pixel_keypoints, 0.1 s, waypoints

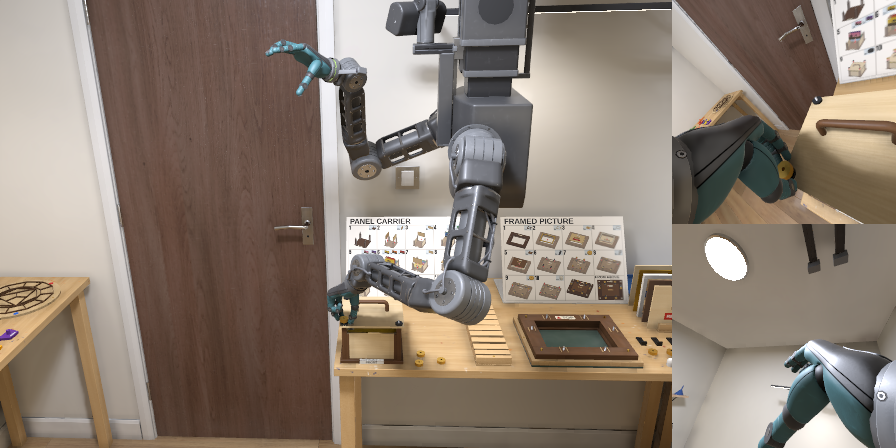R -121 -382 1490, -60 59 -54, -51 -81 -31, 96, tips 15 -12 123, 21 106 124, 4 106 125, -13 107 122. L 26 268 1705, 3 94 35, 70 23 -67, 27, tips 15 -26 124, 23 -68 125, 6 -68 125, -10 -40 66. Base. Camera 992, -3 -94 -35

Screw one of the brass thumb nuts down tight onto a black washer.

R481241500463301500439240500t500500500 L507582500514639506501637494t500500500i501501500m500501500r500500500 B500500500
